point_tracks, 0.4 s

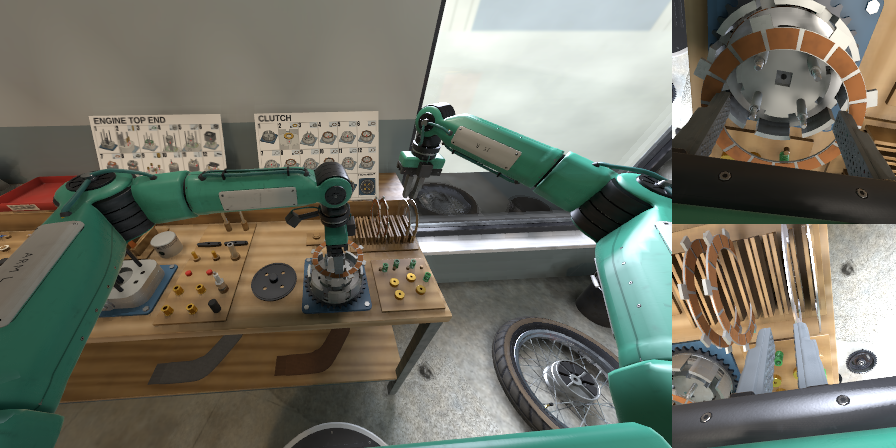R 222 -91 672, -7 76 64, 100 3 8, 17. L 4 79 577, 6 75 65, -7 -65 76, 87. Base. Camera 547, 0 -76 -65
0: (422.1, 154.2, 0.595)
1: (403.1, 192.3, 0.671)
2: (415.1, 192.8, 0.674)
10: (333.7, 218.1, 0.498)
11: (335.1, 239.1, 0.617)
12: (338.1, 270.8, 0.536)
base: (0.000, 0.000, 0.000)

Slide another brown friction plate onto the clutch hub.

0: (419.0, 154.9, 0.608)
1: (403.4, 192.5, 0.686)
2: (415.4, 192.2, 0.687)
10: (334.1, 232.2, 0.522)
11: (333.3, 248.7, 0.644)
12: (336.0, 283.3, 0.557)
